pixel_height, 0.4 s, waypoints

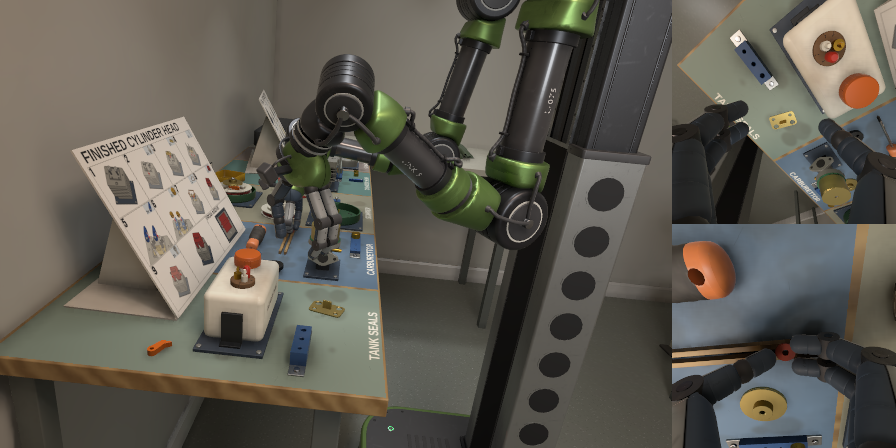R -76 418 1070, 0 100 -1, 6 1 100, 12, tips 0 -16 129, 12 14 130, -12 14 131. L -32 266 658, 1 100 1, -73 0 68, 68, tips 0 43 145, 12 -42 147, -12 -42 147. Base. Camera 426, 3 34 94, 100 -9 0

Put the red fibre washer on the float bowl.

R289231006500500500490t500507501i500497499m500498499 L299237160500500500501t500500500i500500500m500500500 B500500500
